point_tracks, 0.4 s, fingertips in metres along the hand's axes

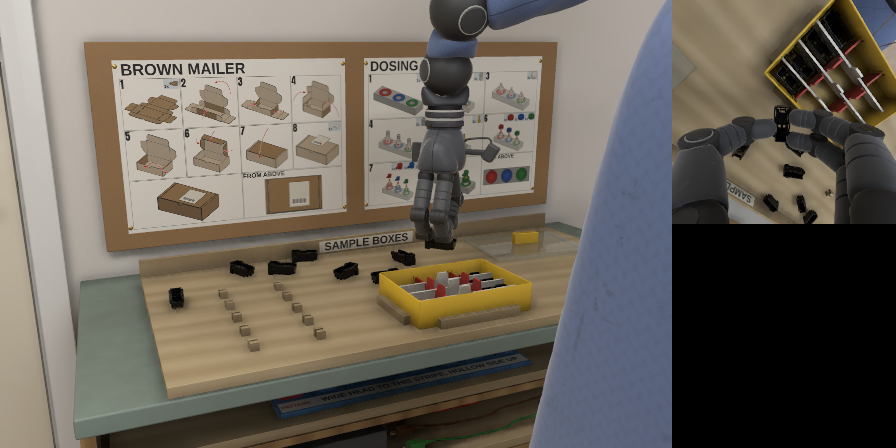R 170 22 999, 1 97 24, -45 22 -87, 14, tips 0 -21 160, 15 15 160, -15 15 160. Base. Camera 364, -1 -97 -25
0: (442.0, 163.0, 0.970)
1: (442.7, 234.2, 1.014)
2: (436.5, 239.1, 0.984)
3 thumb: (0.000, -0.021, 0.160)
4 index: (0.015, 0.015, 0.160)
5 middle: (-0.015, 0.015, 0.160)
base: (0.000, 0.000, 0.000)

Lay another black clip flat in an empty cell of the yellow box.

0: (441.2, 165.1, 0.956)
1: (439.0, 238.1, 0.994)
2: (439.1, 241.4, 0.975)
3 thumb: (0.000, -0.014, 0.155)
4 index: (0.015, 0.009, 0.158)
5 middle: (-0.015, 0.010, 0.157)
